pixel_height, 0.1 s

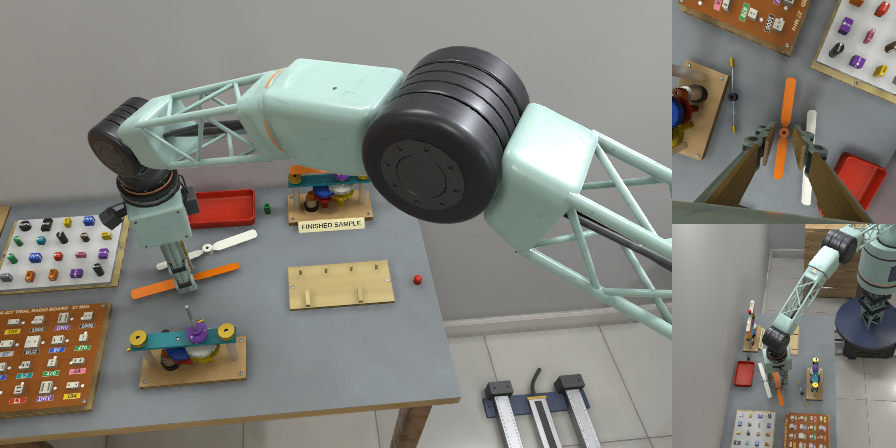R -281 849 571, 0 100 0, -33 0 94, 34. Base. Camera 879, 0 78 63, 100 -1 0

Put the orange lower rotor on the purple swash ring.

R183273027500500500500 B500500500
